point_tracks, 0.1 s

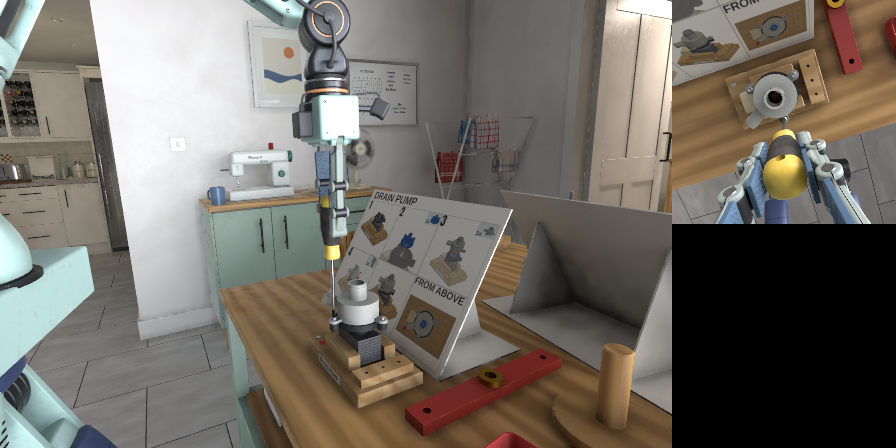R -6 -6 585, 4 98 20, 39 17 -90, 30. Base. Camera 374, -4 -98 -20
0: (327.7, 141.3, 0.561)
1: (325.6, 216.9, 0.608)
2: (337.8, 222.0, 0.562)
base: (0.000, 0.000, 0.000)

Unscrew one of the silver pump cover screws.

0: (327.4, 141.8, 0.561)
1: (324.9, 217.8, 0.603)
2: (337.6, 221.7, 0.568)
